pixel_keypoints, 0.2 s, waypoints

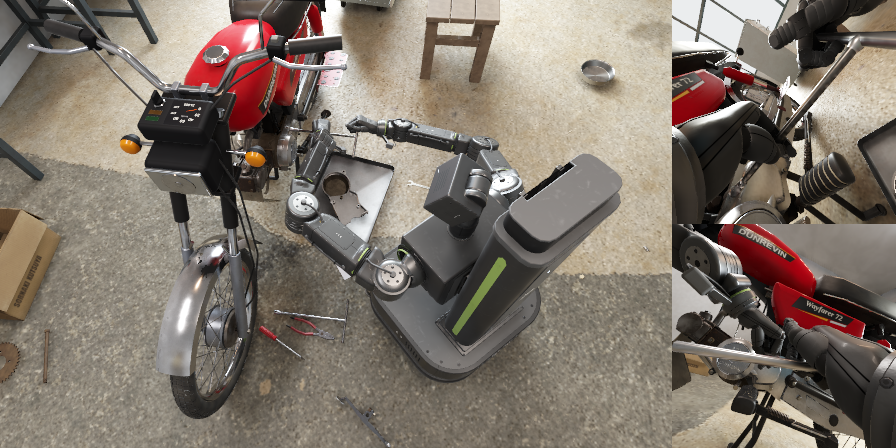R 36 -328 1543, -84 37 40, -54 -64 -55, 0, tips 46 84 66, 17 33 63, 2 35 58, -11 35 39, -25 38 44. L -51 -328 1556, -19 13 97, -13 98 -16, 0, tips 9 -46 99, 17 -27 98, 5 -39 51, -9 -36 47, -19 -35 43. Base. Camera 1551, -7 -47 -88

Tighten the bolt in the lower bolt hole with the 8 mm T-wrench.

R538341507510369492507361494t500500499i503507487m502507490r500503501l500500500 L490346494484368495485360495t511466473i508526472m500501502r500500500l500500500 B500500500
